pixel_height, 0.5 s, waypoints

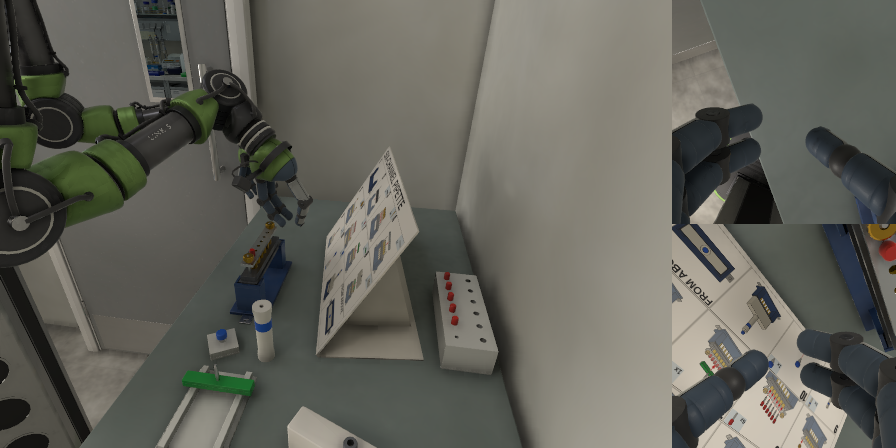R -78 328 631, 24 97 10, -83 15 54, 18, tips 0 -18 146, 12 16 146, -12 17 146. L -196 414 929, 1 99 16, 85 8 -52, 26, tips 0 22 145, 12 -21 147, -12 -21 147. Base. Camera 533, 1 47 88, 100 -2 0

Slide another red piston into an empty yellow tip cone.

R351185273556590463501t500501500i500500500m500500500 L259193119500500500499t500500500i500500500m500499500 B500500500
